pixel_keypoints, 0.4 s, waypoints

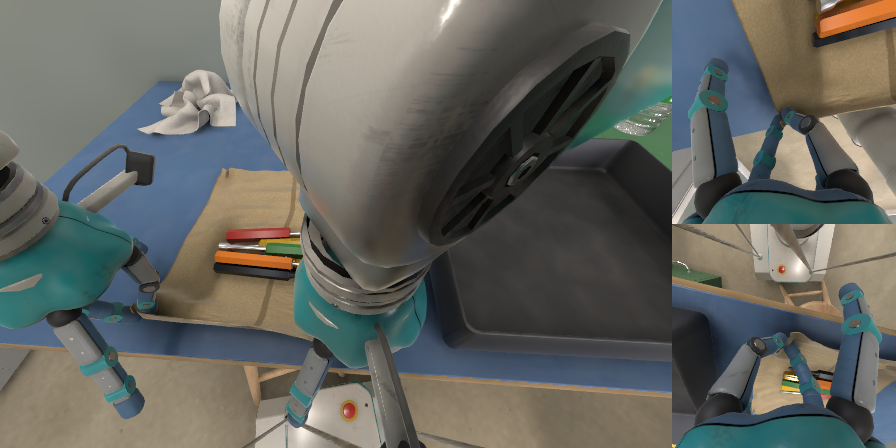R 14 97 233, 0 62 79, -82 -45 36, 0, tips 0 -5 124, 75 0 122, 0 9 124, -75 0 122. L -193 82 247, 1 63 78, 91 -33 26, 0, tips 0 6 126, 76 0 122, 0 -7 128, -84 0 118. Base. Head -9 52. Camera 277, 0 -62 -79

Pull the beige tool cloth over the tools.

R534387502528559505512548495t500516489i500500500m500477485r500500500 L182380503313534502290545504t500479487i500500500m500529482r500500500 B500500500
